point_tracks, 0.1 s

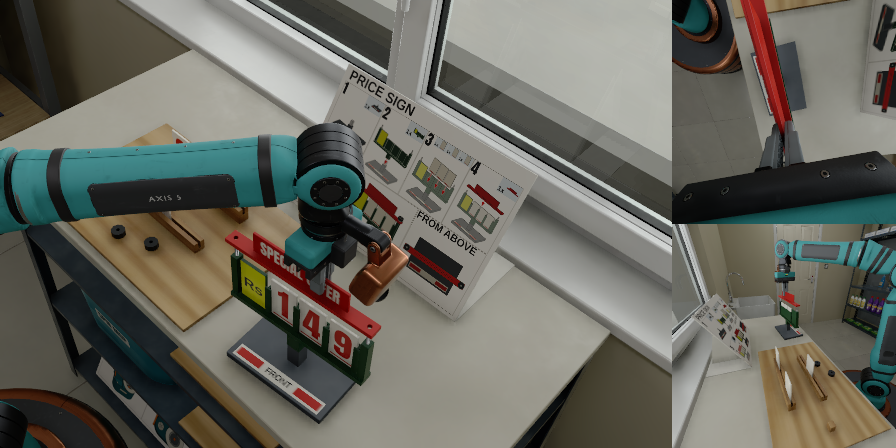R -22 83 1074, -6 68 73, 61 -55 56, 4. Camera 1954, 6 -68 -73
0: (323.8, 224.0, 0.986)
1: (314.3, 286.3, 1.067)
2: (324.9, 276.1, 1.081)

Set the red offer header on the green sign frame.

0: (323.4, 227.2, 0.991)
1: (314.9, 288.1, 1.073)
2: (323.7, 279.7, 1.085)
